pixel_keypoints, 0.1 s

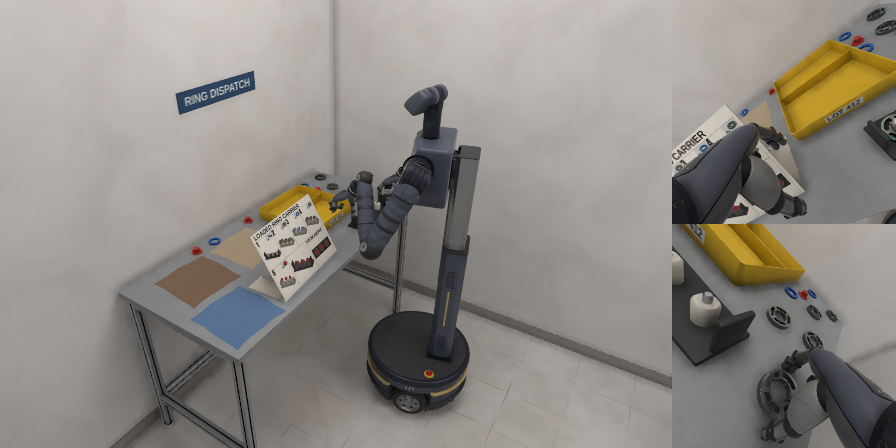R 297 -160 2666, 0 86 51, -96 -15 26, 84, tips 15 -3 125, 24 96 125, 6 96 125, -10 40 67, -22 40 60. L 34 -55 2163, 0 86 51, 89 24 -40, 82, tips 15 2 125, 23 -95 126, 6 -96 126, -10 -41 66, -22 -40 59. Base. Camera 1246, 0 -86 -51

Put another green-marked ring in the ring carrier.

R552428500559458501543455499t500509500i500490500m500490500r500500500l500500500 L507446500517486499496476501t500500500i500500500m500500500r500500500l500500500
